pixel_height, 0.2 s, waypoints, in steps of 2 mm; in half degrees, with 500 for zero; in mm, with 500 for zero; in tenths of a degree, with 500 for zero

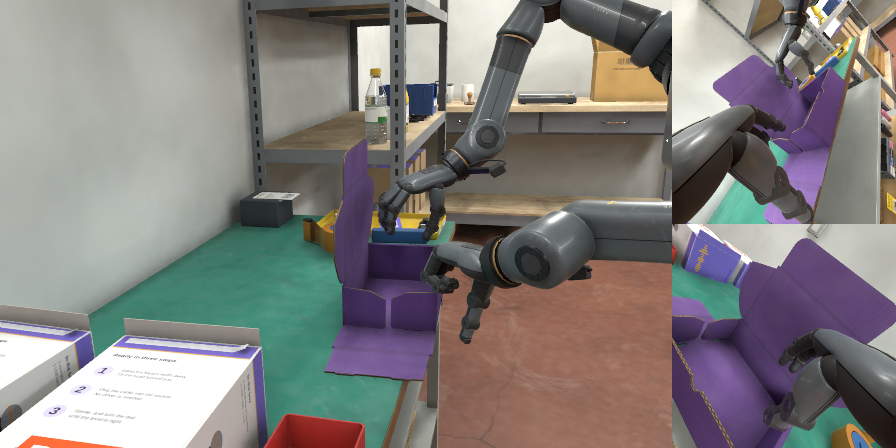R 128 317 1096, -28 96 -6, -93 -29 -22, 60, tips 16 9 123, 27 85 125, 6 85 124, -16 85 121. L 149 348 816, -34 88 32, 35 44 -82, 71, tips 17 13 122, 29 -106 124, 6 -43 74, -13 -40 67. Base. Camera 1199, -1 27 96, 100 3 0

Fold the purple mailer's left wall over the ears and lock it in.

R403240432504492491501t500500500i500500500m500500500r500500500 L452325412511492502499t500500500i499500500m500500500r500500499 B500500500
